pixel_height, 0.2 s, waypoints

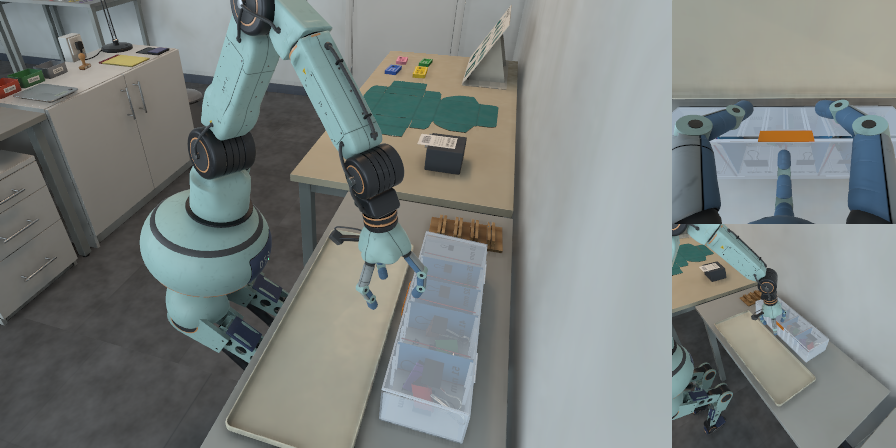R 101 617 643, 16 99 -5, 74 -9 67, 79, tips 0 -47 146, 41 24 147, -41 24 147. Base. Camera 714, 0 59 81, 100 0 0

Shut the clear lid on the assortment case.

R388293083500500501499t500501500i500500500m500500500 B500500500
